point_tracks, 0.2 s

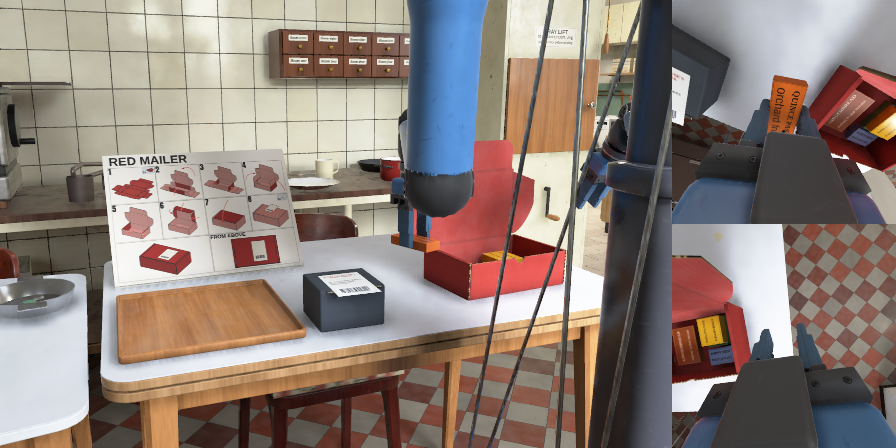R 564 -52 1354, -21 73 65, 91 -9 40, 36. L 156 30 1190, 0 98 21, 76 -14 63, 39. Base. Camera 1165, 0 -98 -22
0: (612.7, 157.1, 1.276)
1: (576.2, 200.7, 1.343)
2: (594.5, 198.7, 1.366)
10: (415.6, 177.8, 1.164)
11: (423.7, 235.8, 1.209)
12: (403.3, 240.3, 1.171)
base: (0.000, 0.000, 0.000)

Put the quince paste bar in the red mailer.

0: (612.9, 157.1, 1.276)
1: (576.3, 200.7, 1.343)
2: (594.6, 198.8, 1.366)
10: (438.5, 176.2, 1.193)
11: (445.5, 233.3, 1.233)
12: (427.3, 236.7, 1.205)
